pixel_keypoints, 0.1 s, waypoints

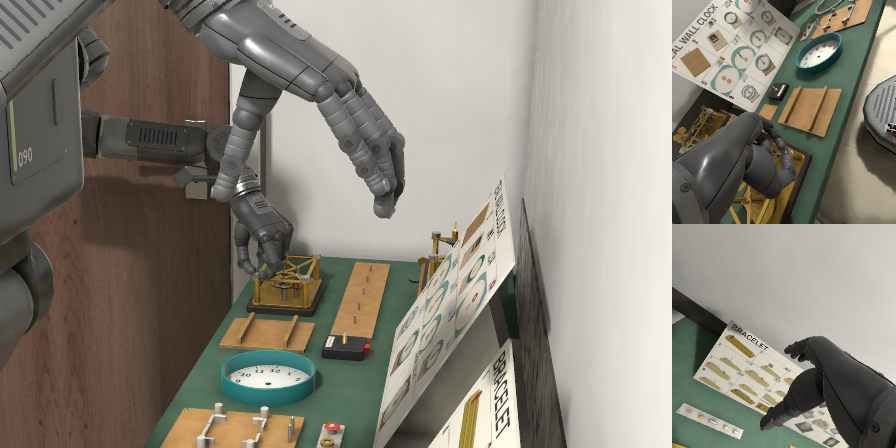R -23 -24 738, -2 96 29, 99 6 -12, 96, tips 15 -12 123, 21 106 124, 4 106 125, -13 107 122, -28 104 102. L -125 89 1687, -1 96 29, -70 -21 68, 3, tips 21 -34 106, 18 -59 108, 6 -45 62, -10 -42 56, -22 -41 51. Base. Camera 621, 2 -96 -28

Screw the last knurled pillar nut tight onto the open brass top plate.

R469195500388441499546454500t500500500 L421475500419578499426581501t500501500m500500500r500500500l501501501 B500500500
